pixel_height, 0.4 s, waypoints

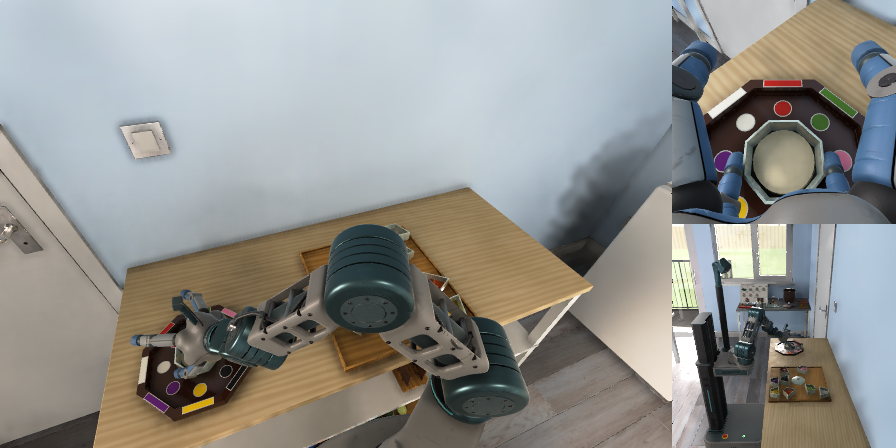R -343 636 359, -73 58 36, 68 58 45, 149, tips 0 -90 158, 90 0 157, 0 78 162, -79 0 162. Base. Camera 723, 0 65 76, 100 0 0

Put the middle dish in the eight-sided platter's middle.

R183334086500499500510t500500500i500500500m500511496r491500497 B500500500
